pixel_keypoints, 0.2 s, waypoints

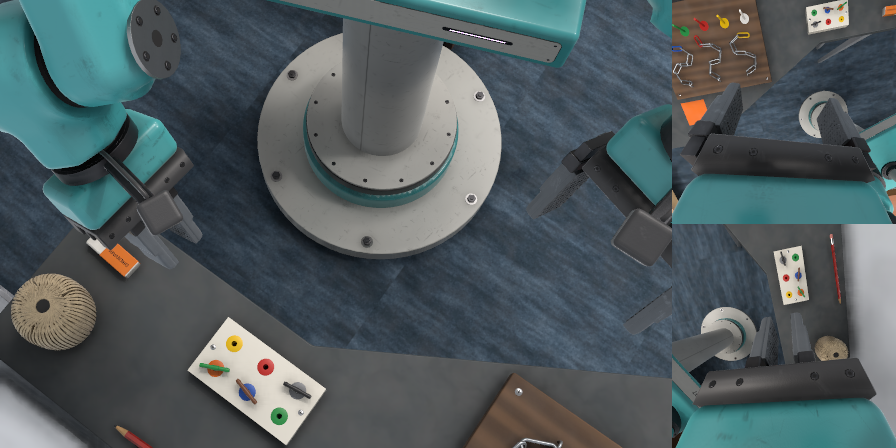R -142 12 666, 37 64 68, -61 71 -34, 20. L 189 21 560, -40 59 71, -57 -76 31, 94. Camera 854, 0 -29 -96

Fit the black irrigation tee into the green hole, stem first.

R277450527378559516350612517 L874378500710454500816638500
